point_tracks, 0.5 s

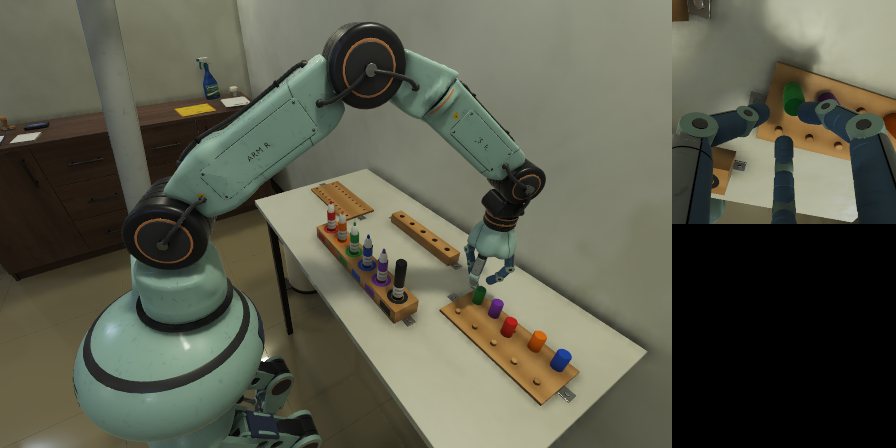R 325 120 729, 1 81 58, 30 55 -78, 29, tips 0 -23 146, 19 11 147, -20 11 147. Base. Camera 609, -2 -82 -58
0: (493.4, 234.1, 0.659)
1: (471.9, 269.0, 0.748)
2: (485.9, 283.8, 0.710)
3: (0.000, -0.023, 0.146)
4: (0.019, 0.011, 0.147)
5: (-0.020, 0.011, 0.147)
base: (0.000, 0.000, 0.000)

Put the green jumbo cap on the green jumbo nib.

0: (496.6, 239.1, 0.661)
1: (475.3, 273.4, 0.750)
2: (489.4, 288.2, 0.712)
3: (0.000, -0.022, 0.147)
